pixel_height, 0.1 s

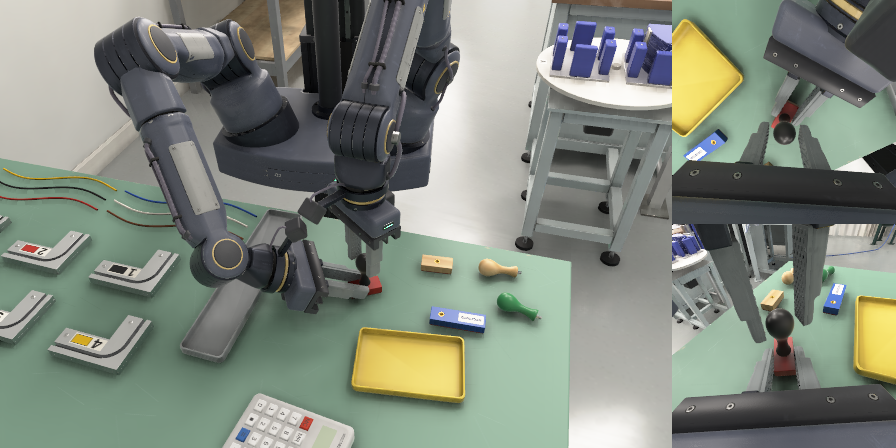R 3 638 581, 85 48 20, 23 1 -97, 24. L 15 585 582, 0 100 0, -56 0 83, 36. Camera 658, -3 66 75, 100 5 0

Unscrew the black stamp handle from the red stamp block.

R356283019500500500476 L363258073500555500500
